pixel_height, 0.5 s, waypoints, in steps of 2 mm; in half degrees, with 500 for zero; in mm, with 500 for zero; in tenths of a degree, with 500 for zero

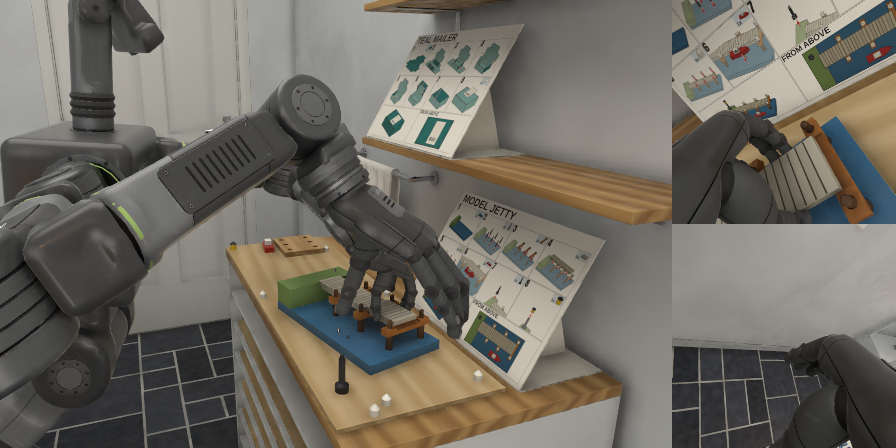R 65 243 516, 0 100 0, 97 0 -25, 96, tips 15 -12 123, 21 106 124, 4 106 125, -13 107 122, -28 104 102. L 113 462 988, -2 100 1, -83 -1 -56, 53, tips 15 -11 124, 24 -78 125, 6 -78 125, -10 -43 56, -22 -42 51. Base. Camera 1295, 0 27 96, 100 0 0

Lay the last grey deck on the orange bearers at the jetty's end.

R396310526500500500500 L391311414500500500485t501481498i499509499m500509498r500500500l500500500 B500500500
